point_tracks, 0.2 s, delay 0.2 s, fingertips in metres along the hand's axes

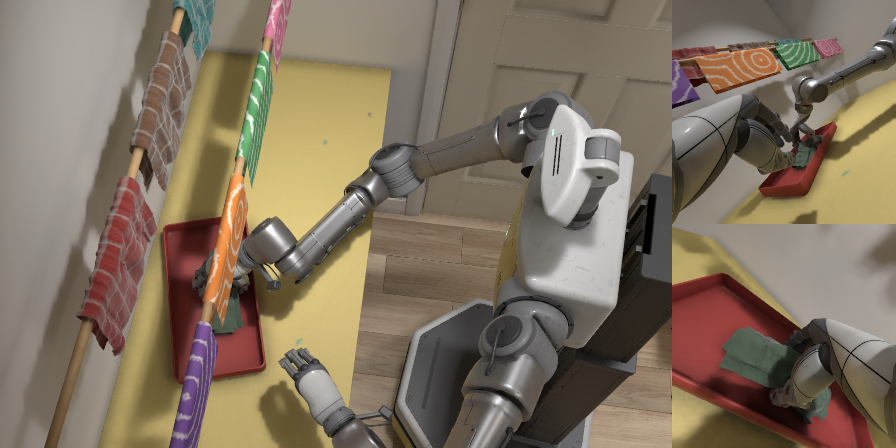R -251 153 1797, -8 48 87, -99 9 -14, 52, tips 13 17 134, 25 86 135, 7 85 135, -12 86 131. L -73 281 1612, -45 -20 87, 41 82 40, 16, tips 16 -35 134, 25 -67 136, 6 -67 135, -11 -67 131. Base. Camera 2441, 0 -47 -88
0: (220.6, 268.2, 1.692)
1: (239.4, 289.6, 1.802)
2: (206.9, 293.0, 1.792)
3 thumb: (0.013, 0.017, 0.134)
4 index: (0.025, 0.086, 0.135)
5 middle: (0.007, 0.085, 0.135)
6 ring: (-0.012, 0.086, 0.131)
10: (324.7, 385.4, 1.508)
11: (302.4, 369.5, 1.619)
12: (294.8, 356.0, 1.605)
13 thumb: (0.016, -0.035, 0.134)
14 index: (0.025, -0.067, 0.136)
15 middle: (0.006, -0.067, 0.135)
16 ring: (-0.011, -0.067, 0.131)
base: (0.000, 0.000, 0.000)

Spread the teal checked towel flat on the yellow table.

0: (219.3, 268.4, 1.690)
1: (243.3, 289.3, 1.801)
2: (200.6, 293.6, 1.789)
3 thumb: (0.011, 0.006, 0.134)
4 index: (0.025, 0.097, 0.136)
5 middle: (0.007, 0.096, 0.135)
6 ring: (-0.012, 0.097, 0.131)
10: (324.7, 385.4, 1.508)
11: (302.4, 369.4, 1.619)
12: (294.8, 356.0, 1.605)
13 thumb: (0.016, -0.034, 0.135)
15 middle: (0.006, -0.068, 0.135)
16 ring: (-0.011, -0.068, 0.131)
